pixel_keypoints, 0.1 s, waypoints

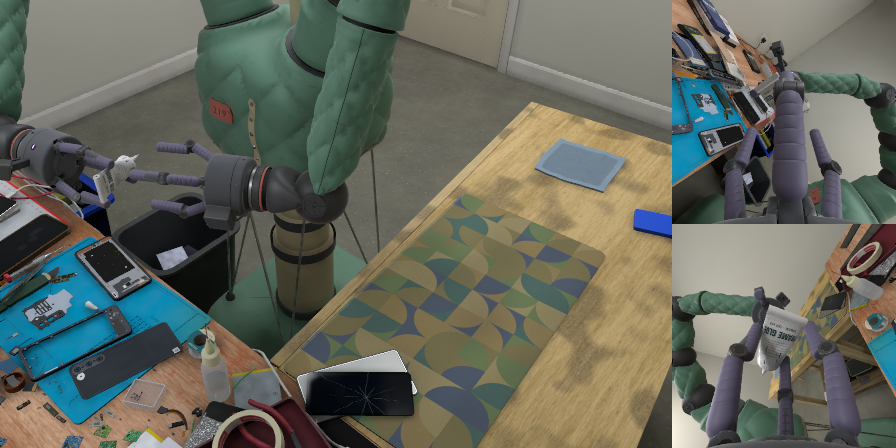R -323 -62 913, 89 31 -34, -39 91 -17, 54. L -260 -68 891, -98 -12 15, 2 -83 -56, 82. Camera 790, 0 -76 -64

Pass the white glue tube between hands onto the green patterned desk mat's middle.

R217400500288402500266467500 L370439508284377508296470507
